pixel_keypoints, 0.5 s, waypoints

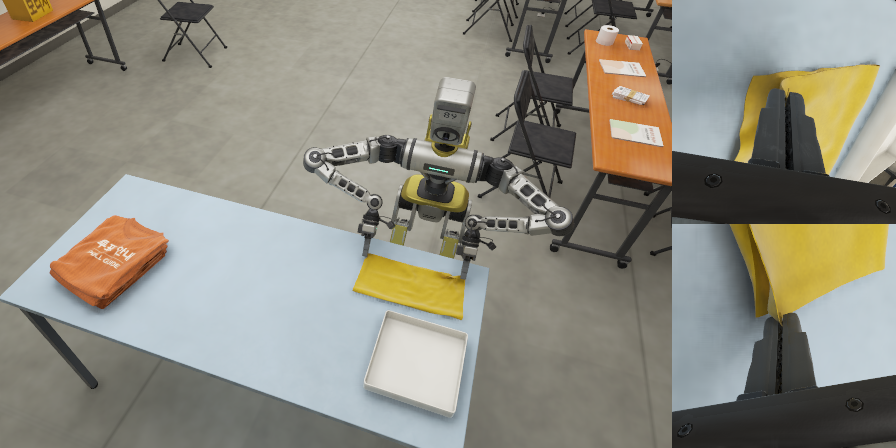R 117 117 1824, -17 98 13, -19 9 -98, 1. L 488 199 1750, -17 98 12, -18 9 -98, 2. Base. Camera 1430, 1 -69 -72

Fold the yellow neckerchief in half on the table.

R533498500528541504528544498 L632530500626578496625575505 B500500500
